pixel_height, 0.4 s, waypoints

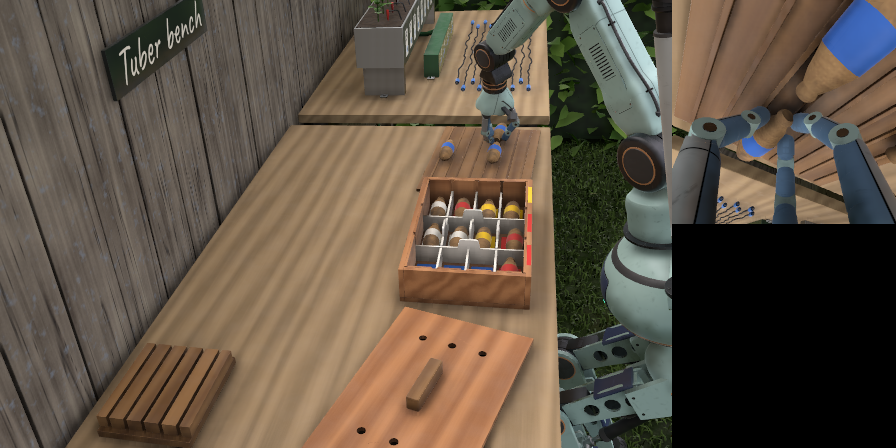R 348 813 1794, 7 97 23, -98 2 21, 22, tips 0 -24 148, 11 9 147, -15 11 147. Base. Camera 846, -4 50 86, 100 9 0

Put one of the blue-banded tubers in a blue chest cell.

R492130061498499500485t500519492i494487494m506488495 B500500500
